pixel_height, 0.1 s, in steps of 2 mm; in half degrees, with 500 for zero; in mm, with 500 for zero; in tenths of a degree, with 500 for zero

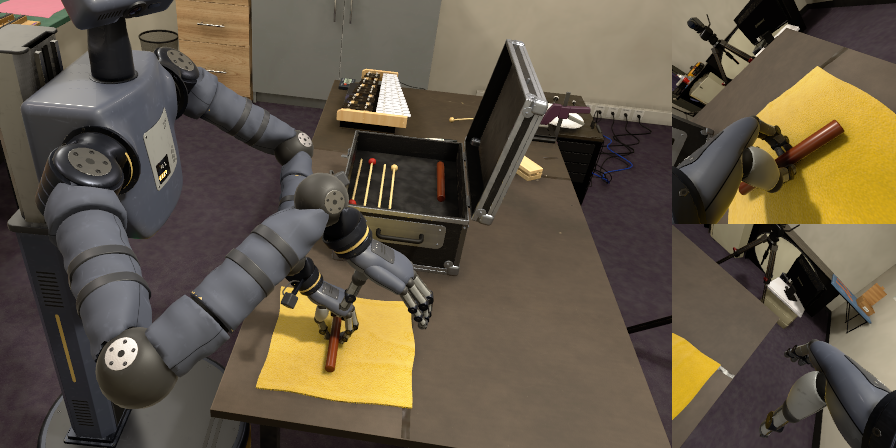R 114 629 696, 0 100 0, 100 0 -7, 96, tips 15 -12 123, 21 106 124, 4 106 125, -13 107 122, -28 104 102. L 60 972 976, 4 100 0, -99 4 11, 16, tips 16 -31 124, 24 -63 125, 7 -63 125, -10 -43 56, -22 -42 51. Base. Camera 1608, 4 57 82, 100 -6 0

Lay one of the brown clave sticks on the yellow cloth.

R382306490 L334335317500500500487t500498499i500500500m500500500r500500500l500500500 B500500500
